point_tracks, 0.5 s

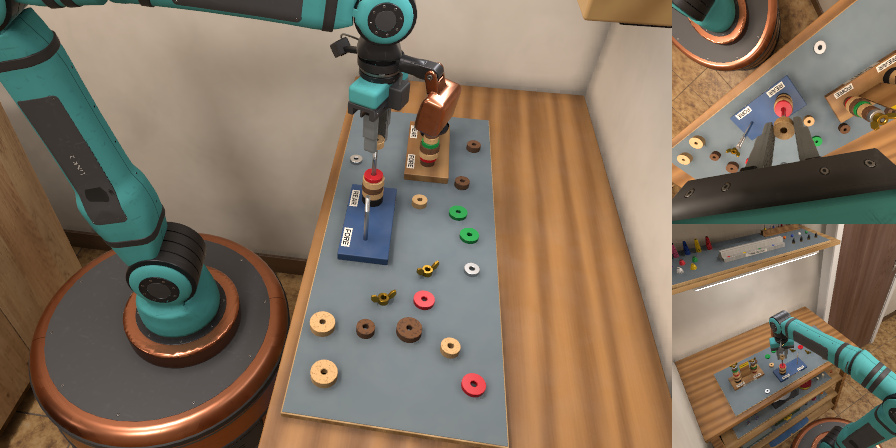R 66 -141 917, 0 71 71, 53 -60 60, 27. Camera 712, 0 -71 -71
0: (379.1, 72.9, 0.833)
1: (368.0, 145.2, 0.903)
2: (381.7, 130.9, 0.932)

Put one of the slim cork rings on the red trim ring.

0: (377.5, 101.9, 0.868)
1: (368.1, 168.1, 0.942)
2: (379.1, 156.1, 0.965)
